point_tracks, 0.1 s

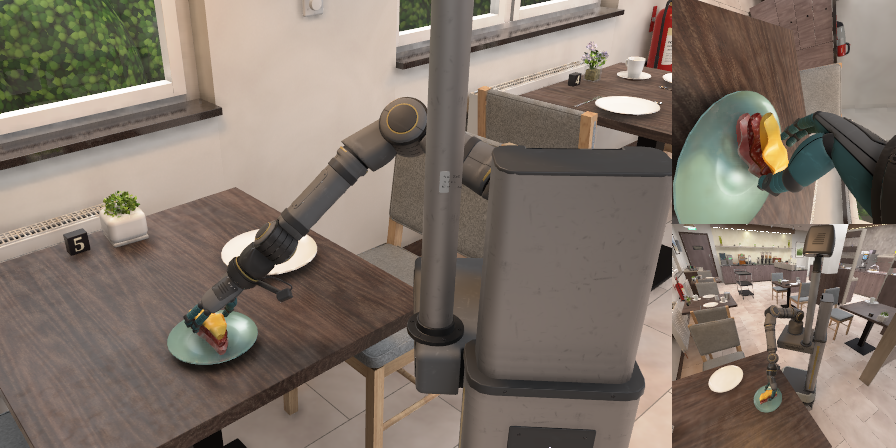R -241 183 1292, -31 57 76, -77 31 -56, 55, tips 13 6 104, 18 73 106, 3 73 105. Camera 806, -2 -89 -46
0: (221.7, 286.6, 1.201)
1: (226.9, 310.4, 1.313)
2: (192.9, 325.7, 1.271)
3: (0.013, 0.006, 0.104)
4: (0.018, 0.073, 0.106)
5: (0.003, 0.073, 0.105)

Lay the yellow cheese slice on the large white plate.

0: (221.7, 286.6, 1.201)
1: (225.5, 311.1, 1.311)
2: (194.4, 325.0, 1.272)
3: (0.013, 0.012, 0.104)
4: (0.018, 0.069, 0.106)
5: (0.003, 0.068, 0.105)
